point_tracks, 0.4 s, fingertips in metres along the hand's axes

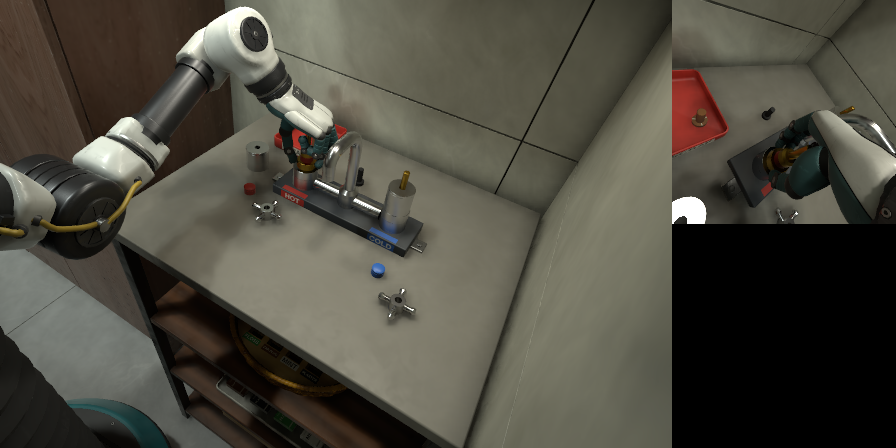R -51 -117 714, -12 70 70, 99 8 8, 29, tips 15 24 124, 24 68 126, 7 69 125, -10 40 66, -21 39 60. Base. Camera 500, 11 -71 -70
0: (310.8, 93.3, 0.630)
1: (291.7, 155.2, 0.712)
2: (319.8, 157.9, 0.716)
3 thumb: (0.015, 0.024, 0.124)
4 index: (0.024, 0.068, 0.126)
5 middle: (0.007, 0.069, 0.125)
6 ring: (-0.010, 0.040, 0.066)
7 little: (-0.021, 0.039, 0.060)
base: (0.000, 0.000, 0.000)

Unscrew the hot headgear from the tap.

0: (310.6, 93.3, 0.630)
1: (297.7, 159.1, 0.706)
2: (313.2, 154.7, 0.721)
3 thumb: (0.017, 0.052, 0.115)
4 index: (0.022, 0.055, 0.121)
5 middle: (0.006, 0.056, 0.120)
6 ring: (-0.010, 0.040, 0.063)
7 little: (-0.020, 0.039, 0.056)
